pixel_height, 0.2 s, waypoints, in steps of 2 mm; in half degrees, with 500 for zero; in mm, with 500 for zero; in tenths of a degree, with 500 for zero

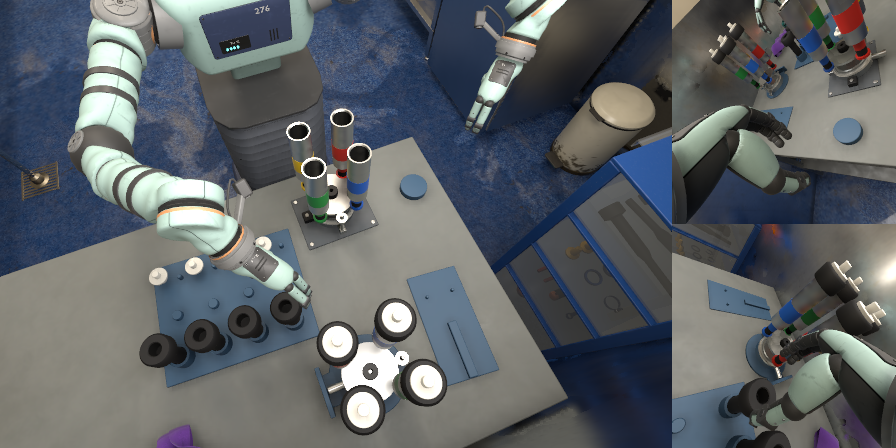R -96 576 163, 0 100 1, 84 0 -55, 71, tips 13 -2 104, 20 81 106, 5 81 105. L 264 575 498, 0 100 0, 42 0 91, 43, tips 13 -11 104, 20 -67 105, 5 -67 105. Base. Camera 1578, -2 91 42, 100 2 0

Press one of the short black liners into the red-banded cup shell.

R282300485499503500501t500500500i500500500m500501500 L476115501500500500501t500500500i500500500m500500500 B500500500
